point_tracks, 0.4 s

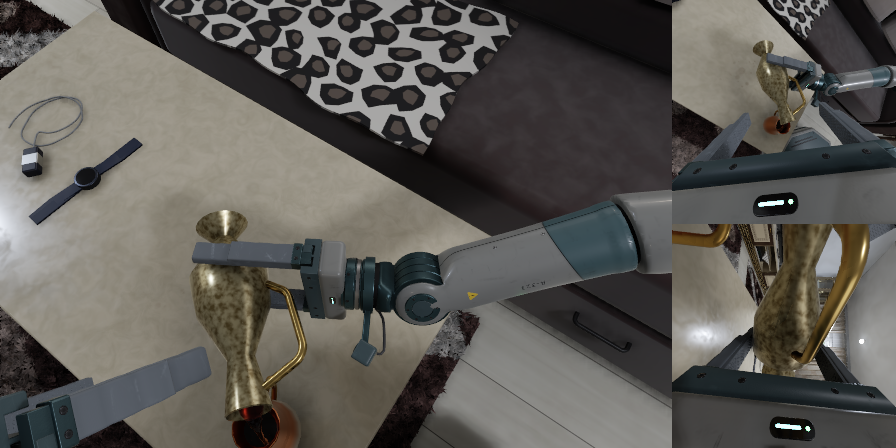R -152 65 586, -99 -5 9, -5 -56 -83, 100. L -171 132 384, 42 -1 91, 86 -31 -40, 128. Camera 1206, -2 -45 -89
0: (308.6, 280.1, 0.575)
1: (227.4, 294.4, 0.635)
2: (202.5, 250.1, 0.536)
10: (-33.0, 445.7, 0.275)
11: (196.6, 363.9, 0.354)
12: (75.6, 395.0, 0.413)

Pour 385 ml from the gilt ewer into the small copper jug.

0: (308.3, 278.4, 0.570)
1: (225.3, 290.6, 0.627)
2: (202.5, 250.5, 0.535)
10: (-33.1, 446.3, 0.274)
11: (196.7, 364.2, 0.354)
12: (75.6, 395.2, 0.413)
